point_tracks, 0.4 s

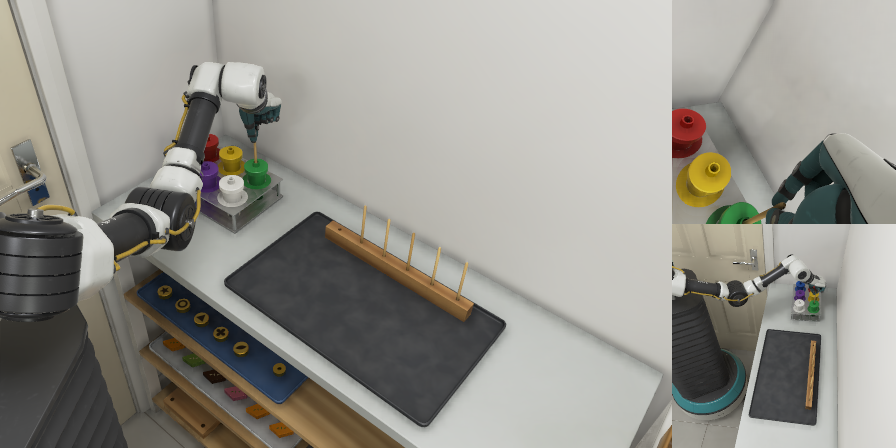R -178 -196 1359, -5 70 71, 15 -70 70, 0, tips 16 38 124, 16 54 126, 6 45 63, -10 43 56, -22 41 51. Base. Camera 1815, 5 -74 -67
0: (251.5, 86.2, 1.274)
1: (252.7, 136.0, 1.352)
2: (254.9, 130.5, 1.366)
3: (0.016, 0.038, 0.124)
4: (0.016, 0.054, 0.126)
5: (0.006, 0.045, 0.063)
6: (-0.010, 0.043, 0.056)
7: (-0.022, 0.041, 0.051)
base: (0.000, 0.000, 0.000)

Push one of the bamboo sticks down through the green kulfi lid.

0: (252.5, 104.6, 1.303)
1: (253.6, 152.2, 1.382)
2: (255.8, 146.7, 1.396)
3: (0.017, 0.046, 0.121)
4: (0.017, 0.046, 0.123)
7: (-0.021, 0.041, 0.051)
